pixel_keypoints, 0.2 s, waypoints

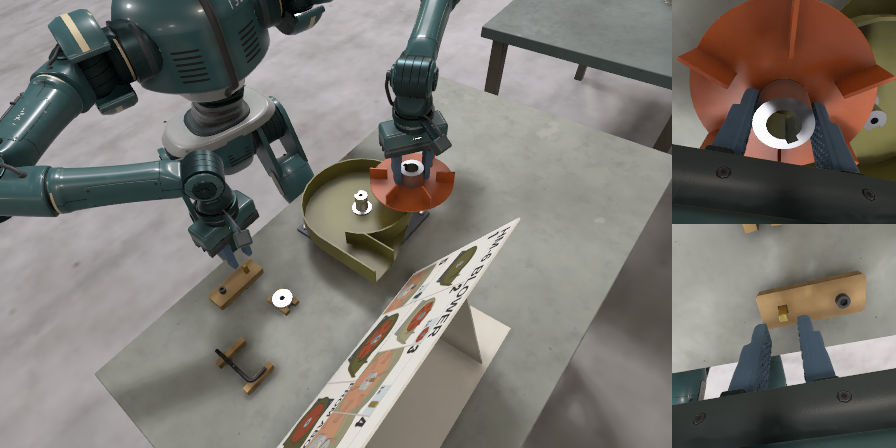R -181 59 840, 10 63 77, -64 63 -44, 25. L 144 -95 856, 11 64 76, -98 22 -4, 45. Base. Camera 728, -10 -64 -76

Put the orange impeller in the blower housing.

R384484500412535500394558500 L520364502511442502538433501 B500500500
